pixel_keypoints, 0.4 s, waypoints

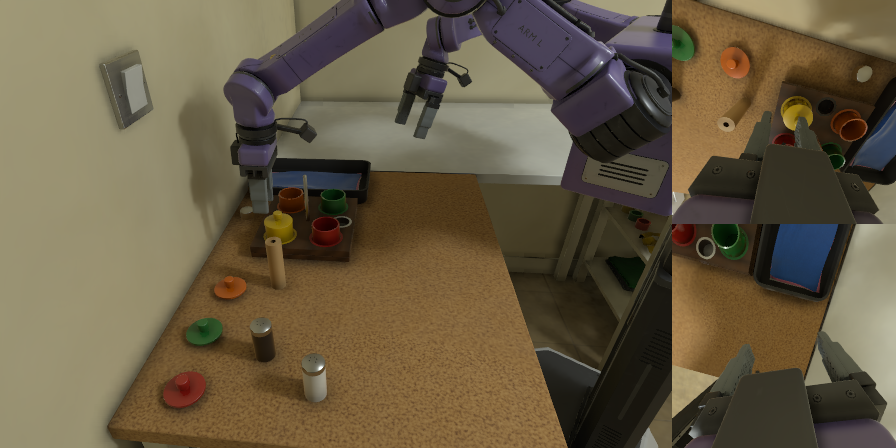R 178 -235 1025, -27 85 44, -31 -51 80, 92. L -138 -44 808, -2 83 55, 6 -55 83, 36. Base. Camera 532, -3 -84 -55

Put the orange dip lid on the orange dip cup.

R591277500 L394401413403481426391506423 B500500500
